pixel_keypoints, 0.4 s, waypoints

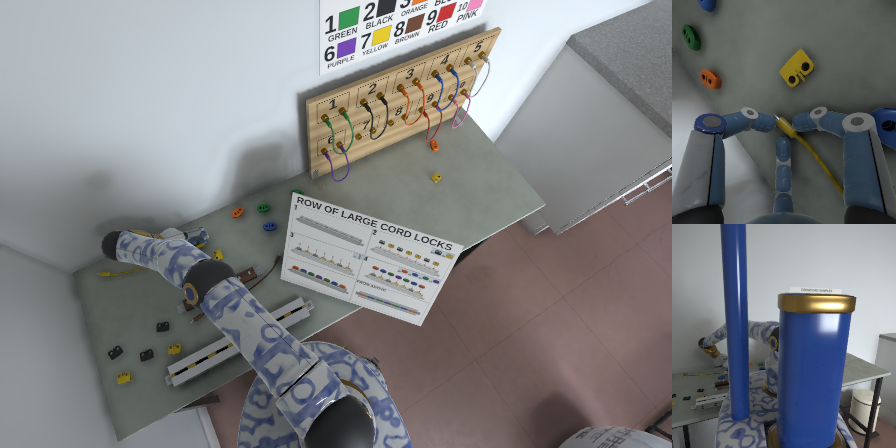R -404 61 1060, 41 4 91, -69 66 28, 22, tips 0 -19 133, 17 9 132, -17 9 132. Base. Camera 1016, 4 -41 -91

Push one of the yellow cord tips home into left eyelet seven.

R332531505368525506363535502t500508500i494497500m507497500 B500501500
